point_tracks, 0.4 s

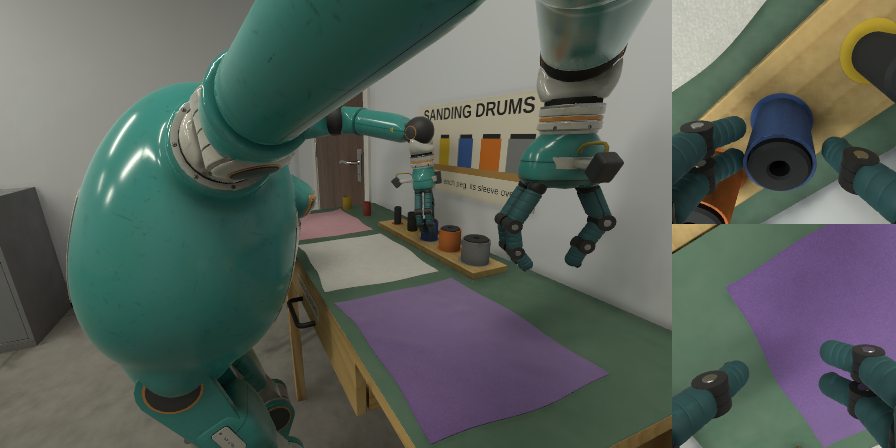R 265 39 394, 3 96 28, -100 1 10, 44, tips 0 -31 145, 12 30 147, -12 30 147. L 244 -3 827, 16 96 21, 42 -26 87, 48, tips 0 33 145, 12 -32 146, -12 -33 147. Base. Camera 1160, -5 -96 -28
0: (562.6, 156.2, 0.361)
1: (574.0, 253.8, 0.391)
2: (519.6, 253.6, 0.397)
3: (0.000, -0.031, 0.145)
4: (0.012, 0.030, 0.147)
5: (-0.012, 0.030, 0.147)
10: (422.9, 176.6, 0.801)
11: (429.7, 218.8, 0.856)
12: (425.3, 225.4, 0.797)
13: (0.000, 0.033, 0.145)
14: (0.012, -0.032, 0.146)
15: (-0.012, -0.033, 0.147)
base: (0.000, 0.000, 0.000)

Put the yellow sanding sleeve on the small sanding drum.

0: (562.6, 156.2, 0.361)
1: (574.0, 253.7, 0.391)
2: (519.7, 253.6, 0.397)
4: (0.012, 0.030, 0.146)
10: (423.1, 170.3, 0.797)
11: (430.0, 213.1, 0.852)
12: (425.5, 219.5, 0.792)
